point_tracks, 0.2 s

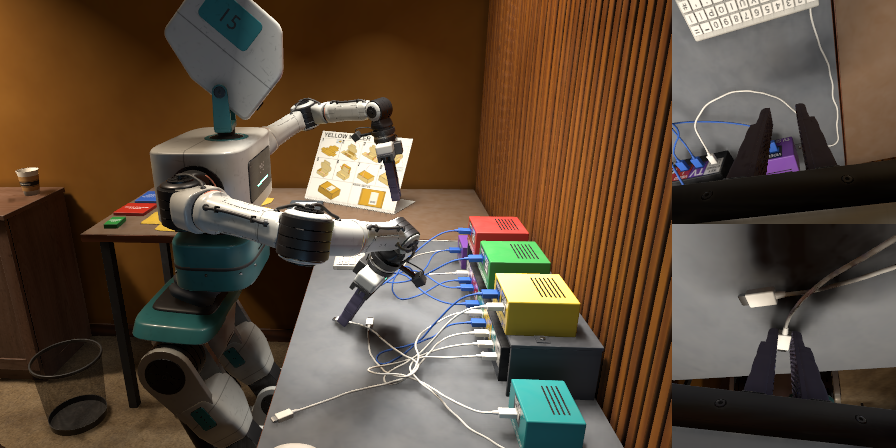R 24 217 1219, -43 75 51, -46 30 -83, 16. L 181 -87 1578, 22 93 29, 19 -33 92, 30. Base. Camera 634, -2 -94 -33
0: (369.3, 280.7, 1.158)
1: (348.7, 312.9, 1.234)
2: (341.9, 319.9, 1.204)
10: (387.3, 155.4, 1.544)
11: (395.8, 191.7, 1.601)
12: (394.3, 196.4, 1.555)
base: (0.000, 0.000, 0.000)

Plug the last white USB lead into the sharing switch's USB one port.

0: (370.6, 270.3, 1.145)
1: (349.8, 304.0, 1.219)
2: (345.3, 307.6, 1.203)
10: (387.2, 155.3, 1.544)
11: (395.7, 191.6, 1.601)
12: (394.2, 196.3, 1.555)
